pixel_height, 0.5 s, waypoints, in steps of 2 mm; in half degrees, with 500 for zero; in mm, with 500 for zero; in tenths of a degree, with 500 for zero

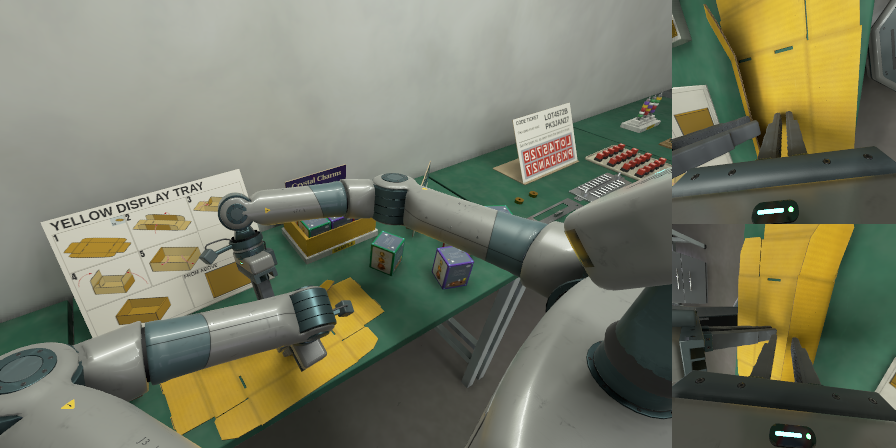R -138 652 494, 25 90 -36, -51 44 74, 27. L -107 684 449, -26 90 36, 51 44 -74, 9. Base. Camera 1503, 0 61 79, 100 0 0

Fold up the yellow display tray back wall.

R274325416499500499501 L286348405500501499501 B501500500
